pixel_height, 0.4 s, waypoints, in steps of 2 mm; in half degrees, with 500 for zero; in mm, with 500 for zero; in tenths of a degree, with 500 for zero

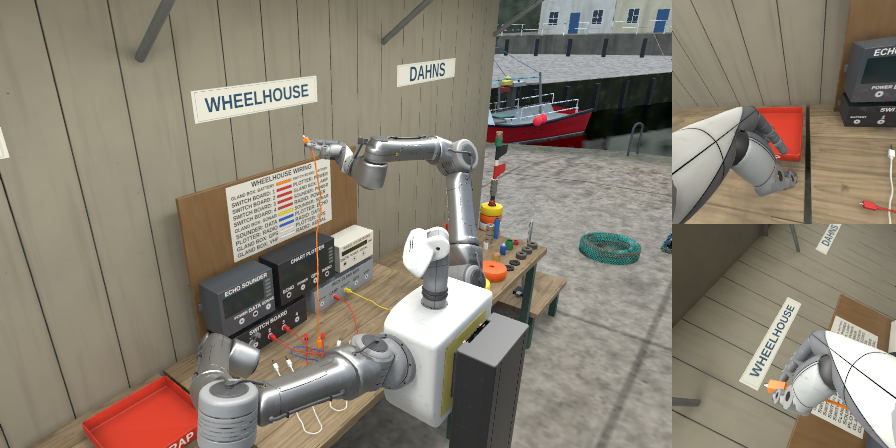R -84 318 1405, -96 -21 18, 18 0 98, 3, tips 16 36 134, 17 61 135, 7 49 67, -11 46 60. L -326 915 1060, 12 91 41, 96 0 -26, 16, tips 15 -28 134, 16 -74 136, 6 -47 80, -11 -43 71. Base. Camera 1168, -1 38 92, 100 3 0

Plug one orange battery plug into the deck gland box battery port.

R309143425500500500497t500518494i503483493m500500500r500500500 L228381126500500500499t500500500i500500500m500500500r500500500 B499569502
